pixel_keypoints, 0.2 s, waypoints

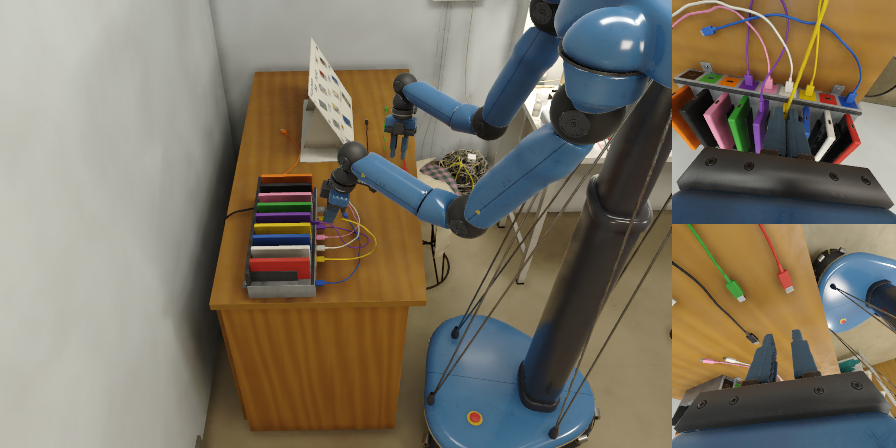R 202 -227 1809, -5 90 44, 95 18 -26, 23. L -19 -21 1509, -27 64 72, -5 74 -67, 6. Base. Camera 1915, -1 -73 -68

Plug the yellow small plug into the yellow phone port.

R568336511558387511571390514 L504438504490489501490482498
